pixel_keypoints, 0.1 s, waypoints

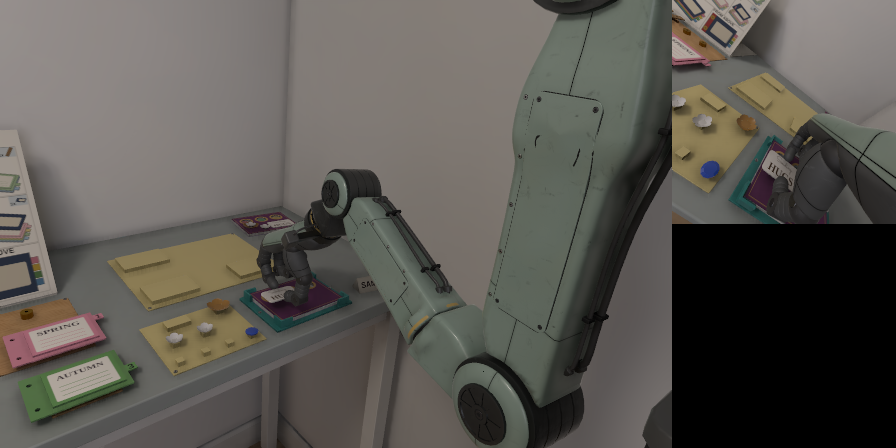R -96 126 845, -10 92 38, -65 -35 67, 16, tips 23 32 129, 24 79 131, 8 54 77, -13 51 69. Base. Camera 461, 8 -93 -37

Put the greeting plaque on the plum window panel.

R465510514464604520457596507t500503498i501494498m500500500r500499500 B500500500
